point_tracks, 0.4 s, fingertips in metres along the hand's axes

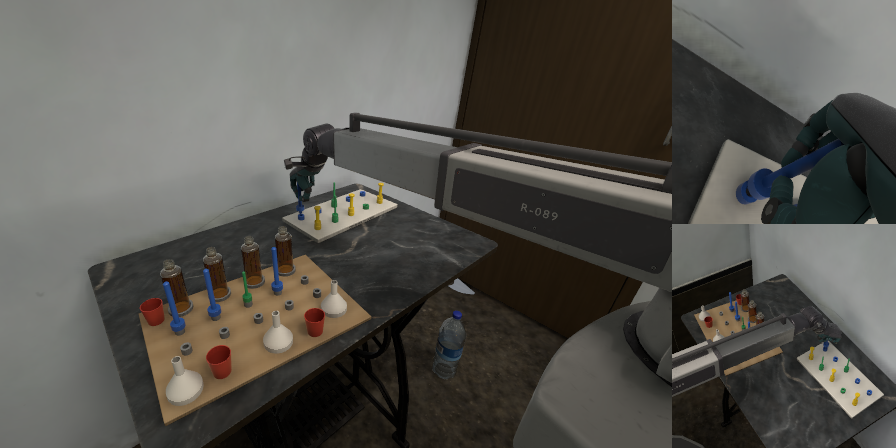R -104 -69 1007, 2 90 44, -51 -37 78, 0, tips 18 37 103, 19 57 103, 7 33 70, -8 29 65, -16 31 56. Base. Camera 499, 1 -88 -48
0: (297.6, 160.7, 0.954)
1: (301.8, 201.0, 0.999)
2: (298.9, 198.8, 1.015)
3 thumb: (0.018, 0.037, 0.103)
4 index: (0.019, 0.057, 0.103)
5 middle: (0.007, 0.033, 0.070)
6 ring: (-0.008, 0.029, 0.065)
7 little: (-0.016, 0.031, 0.056)
base: (0.000, 0.000, 0.000)

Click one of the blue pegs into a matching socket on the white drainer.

0: (299.0, 160.9, 0.952)
1: (302.3, 201.2, 0.997)
2: (299.4, 199.0, 1.013)
3 thumb: (0.018, 0.040, 0.101)
4 index: (0.020, 0.053, 0.101)
5 middle: (0.007, 0.032, 0.070)
6 ring: (-0.008, 0.029, 0.063)
7 little: (-0.016, 0.031, 0.057)
